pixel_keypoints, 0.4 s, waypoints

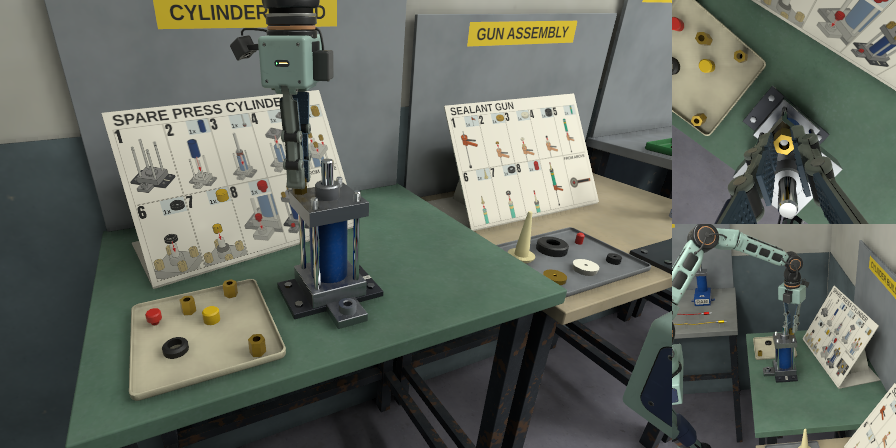R -55 -77 619, 1 90 43, 20 -42 88, 18. Base. Camera 400, -1 -90 -44

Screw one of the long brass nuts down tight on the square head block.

R459292498457428487467411509 B500500500
